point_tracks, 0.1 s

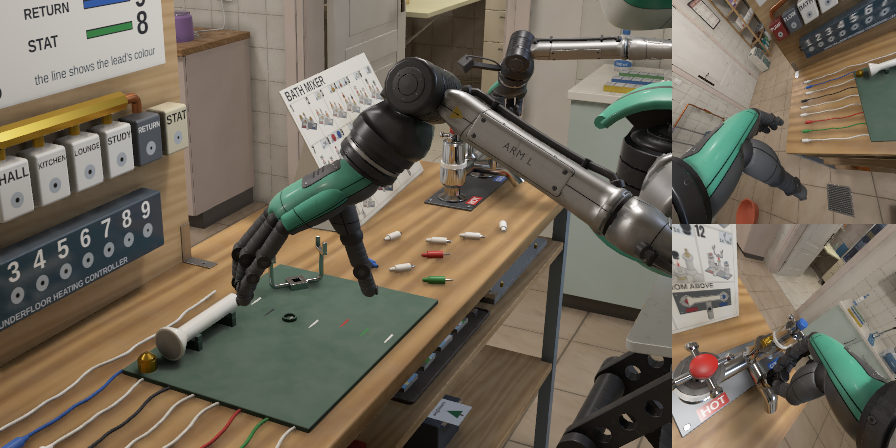R 338 -188 1903, 1 93 37, -2 -37 93, 12, tips 15 30 124, 24 54 126, 6 60 125, -10 40 66, -21 39 59. L -27 59 880, 0 93 37, 100 1 -1, 96, tips 15 12 123, 21 -106 124, 4 -106 125, -13 -107 122, -28 -104 102. Base. Camera 648, 0 -93 -36
0: (498.8, 76.9, 1.859)
1: (497.1, 135.5, 1.888)
2: (494.3, 131.2, 1.918)
3: (0.015, 0.030, 0.124)
4: (0.024, 0.054, 0.126)
5: (0.006, 0.060, 0.125)
6: (-0.010, 0.040, 0.066)
7: (-0.021, 0.039, 0.059)
10: (306.2, 165.9, 0.836)
11: (367.0, 284.0, 0.880)
12: (247.7, 283.0, 0.881)
13: (0.015, 0.012, 0.123)
14: (0.021, -0.106, 0.124)
15: (0.004, -0.106, 0.125)
16: (-0.013, -0.107, 0.122)
17: (-0.028, -0.104, 0.102)
base: (0.000, 0.000, 0.000)

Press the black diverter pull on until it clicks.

0: (498.8, 76.1, 1.858)
1: (496.6, 133.9, 1.893)
2: (494.8, 131.3, 1.912)
3: (0.015, 0.037, 0.122)
4: (0.023, 0.052, 0.124)
5: (0.006, 0.057, 0.124)
6: (-0.010, 0.040, 0.063)
7: (-0.021, 0.039, 0.057)
10: (306.1, 166.0, 0.836)
11: (366.9, 284.1, 0.879)
12: (247.6, 283.2, 0.881)
